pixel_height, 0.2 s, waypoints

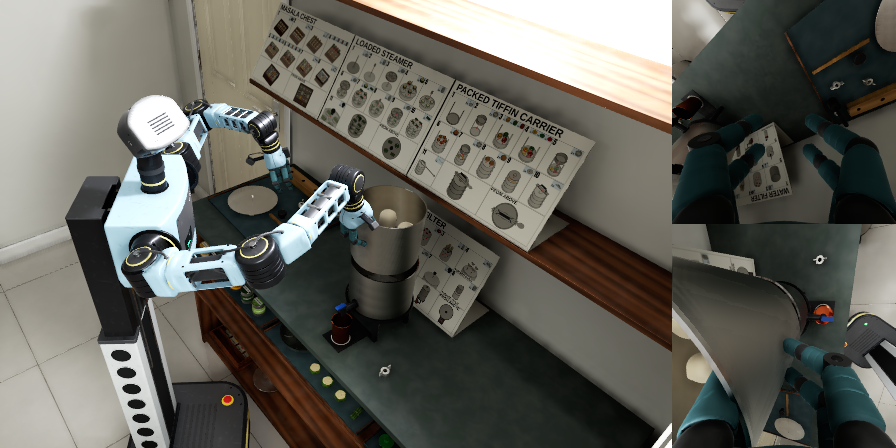R 111 927 1115, 23 96 17, -77 29 -58, 0, tips 19 -7 130, 19 6 130, -19 7 131, -19 -6 130. L -123 984 1450, 29 96 2, -8 0 100, 43, tips 19 29 131, 19 -30 131, -19 -29 130, -19 29 131. Base. Camera 1317, 3 62 78, 100 -5 0

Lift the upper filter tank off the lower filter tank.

R357224432501500499500t500526482i500461466m500460465r500540465 L284182332501500500501t500499500i500500500m500500500r500500500 B500500499
